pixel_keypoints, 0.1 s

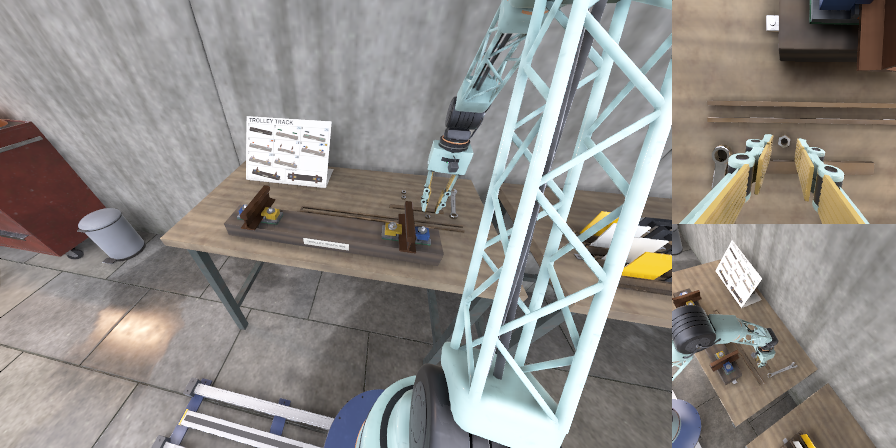R 378 -74 885, 0 75 66, -95 -21 23, 35. Base. Head -20 42. Camera 597, 0 -75 -66

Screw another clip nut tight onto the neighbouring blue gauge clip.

R603432501601473501587469501 B500500500
